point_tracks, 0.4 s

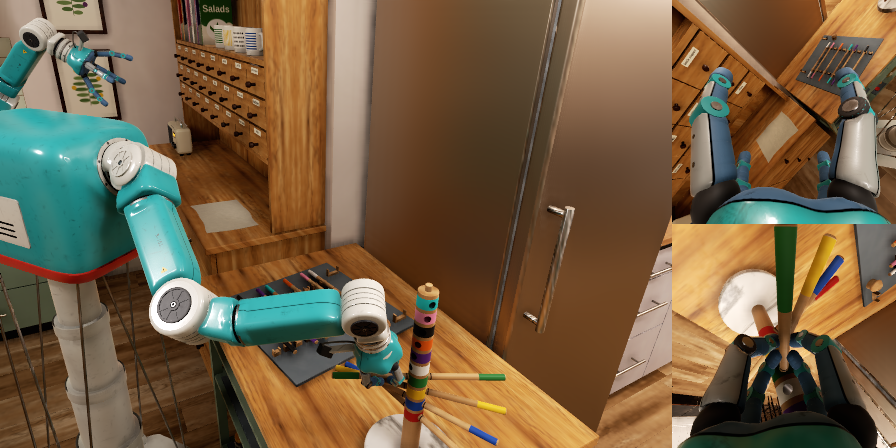R 90 275 842, 22 69 69, 69 -61 39, 14, tips 0 -13 123, 14 0 123, 0 14 123, -13 0 123. L -622 -407 1301, 82 47 33, 22 27 -94, 126, tips 0 73 123, 73 0 123, 0 -73 123, -73 0 123. Base. Camera 1628, 2 -91 -41
0: (372.9, 339.4, 0.759)
1: (377.9, 380.2, 0.835)
2: (389.8, 366.7, 0.848)
3: (0.000, -0.013, 0.123)
4: (0.014, 0.000, 0.123)
5: (0.000, 0.014, 0.123)
6: (-0.013, 0.000, 0.123)
10: (72.8, 54.3, 1.261)
11: (109.2, 78.8, 1.232)
12: (121.0, 80.0, 1.369)
13: (0.000, 0.073, 0.123)
14: (0.073, 0.000, 0.123)
15: (0.000, -0.073, 0.123)
16: (-0.073, 0.000, 0.123)
base: (0.000, 0.000, 0.000)

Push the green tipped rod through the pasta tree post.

0: (372.7, 339.4, 0.759)
1: (376.1, 382.2, 0.833)
2: (391.5, 364.6, 0.850)
3: (0.000, -0.019, 0.123)
4: (0.019, 0.000, 0.124)
5: (0.000, 0.020, 0.123)
6: (-0.017, 0.000, 0.123)
